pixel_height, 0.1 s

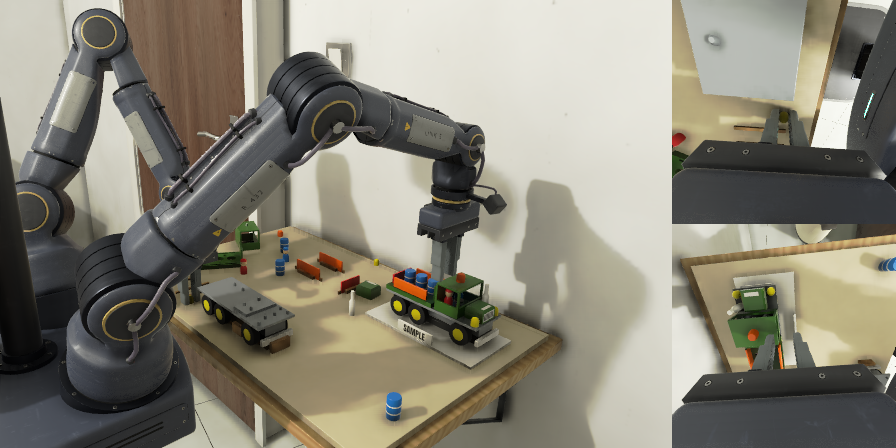R 198 376 857, 0 100 0, -74 0 -67, 26. L -287 506 991, 0 100 0, -74 0 -67, 13. Base. Camera 531, 1 33 95, 100 -2 0

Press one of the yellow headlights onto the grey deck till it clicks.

R443270155 L189296026500500500487 B500500500
